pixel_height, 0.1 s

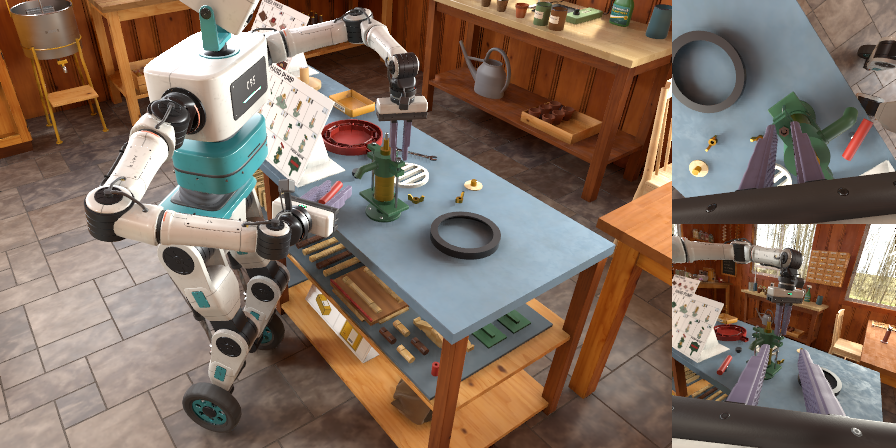R -5 700 1087, 46 14 88, 89 0 -46, 40. L 167 811 1433, 0 100 0, -100 0 -10, 20. Base. Camera 1037, -1 59 81, 100 1 0

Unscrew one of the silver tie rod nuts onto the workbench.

R336189337500500500500 L398155226500556500500
